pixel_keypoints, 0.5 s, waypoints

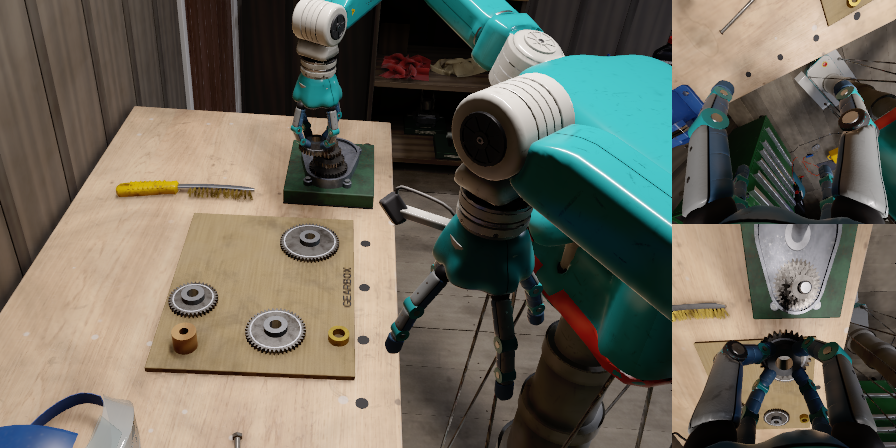R -35 -154 1203, -4 80 59, 66 47 -59, 29, tips 0 -21 122, 21 0 122, 0 21 122, -21 0 122. L 123 98 629, -4 80 59, -28 -58 76, 126, tips 0 73 123, 73 0 123, 0 -73 123, -73 0 123. Camera 1628, 5 -80 -59

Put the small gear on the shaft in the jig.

R497231592490314582501323591t500520490i470500481m500469481r530500481 L653501500
